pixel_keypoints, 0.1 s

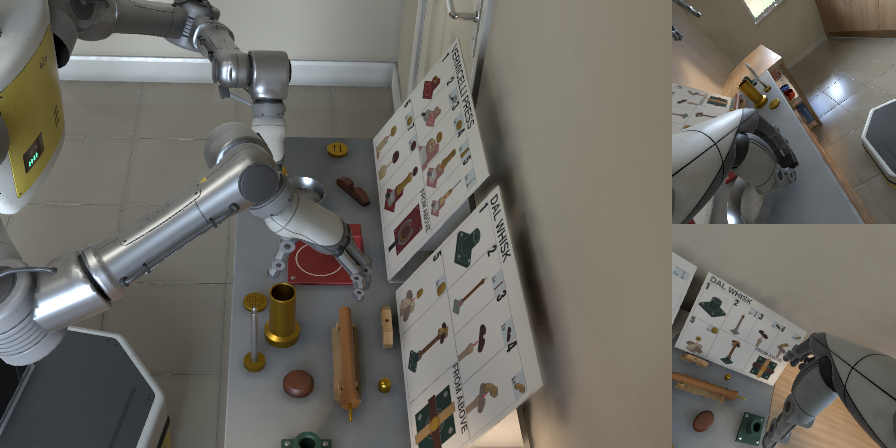R -26 70 1475, -5 73 68, 98 15 -9, 104, tips 9 -10 133, 25 112 135, 7 113 135, -11 113 131. L -146 -64 2035, -4 73 68, -5 -68 73, 16, tips 16 -35 134, 25 -68 135, 7 -68 135, -11 -67 132. Camera 1397, 5 -73 -68

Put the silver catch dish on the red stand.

R484479500438563500524584500 L425379498425446496425456501t503474490i498515495m500508497r500504499
